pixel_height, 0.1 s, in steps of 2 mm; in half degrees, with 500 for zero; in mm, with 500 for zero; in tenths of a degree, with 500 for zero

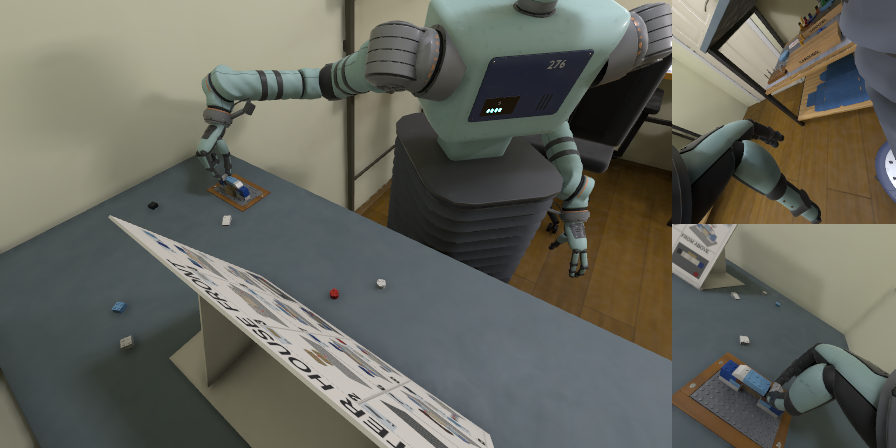R -289 438 657, 21 96 -18, -65 -1 -76, 4, tips 14 27 104, 14 50 106, 5 37 53. L 601 715 595, 0 100 1, -12 -1 99, 81, tips 13 10 103, 18 -89 104, 3 -90 105. Base. Camera 1286, -3 68 73, 100 4 0

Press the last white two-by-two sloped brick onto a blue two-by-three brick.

R222174422500500500496t502514495i502486495m500500500 L562259285 B500500500
